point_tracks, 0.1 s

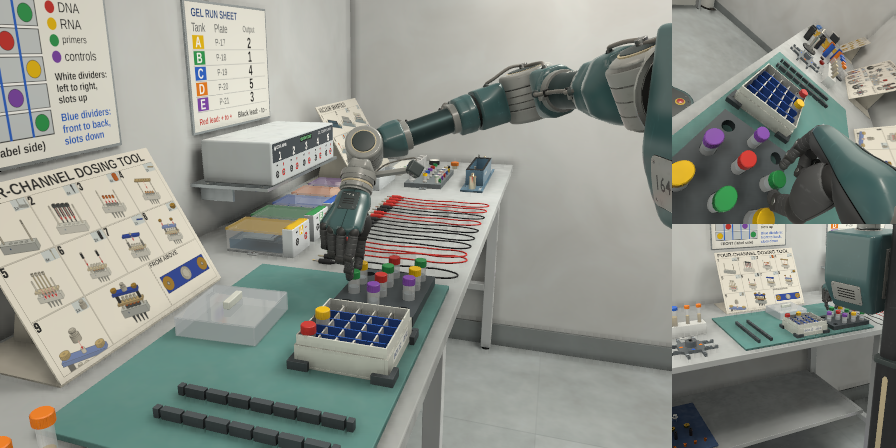R 31 79 1026, 1 96 28, -36 27 -90, 17, tips 15 24 124, 15 68 126, 6 44 74, -10 40 66, -21 39 59. Camera 439, -2 -96 -28
0: (352.6, 202.1, 0.992)
1: (356.0, 264.2, 1.043)
2: (349.2, 271.2, 1.010)
3: (0.015, 0.024, 0.124)
4: (0.015, 0.068, 0.126)
5: (0.006, 0.044, 0.074)
6: (-0.010, 0.040, 0.066)
7: (-0.021, 0.039, 0.059)

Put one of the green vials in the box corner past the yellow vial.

0: (352.4, 204.0, 0.994)
1: (355.5, 266.4, 1.041)
2: (349.7, 272.4, 1.013)
3: (0.015, 0.026, 0.124)
4: (0.015, 0.062, 0.126)
7: (-0.022, 0.040, 0.059)
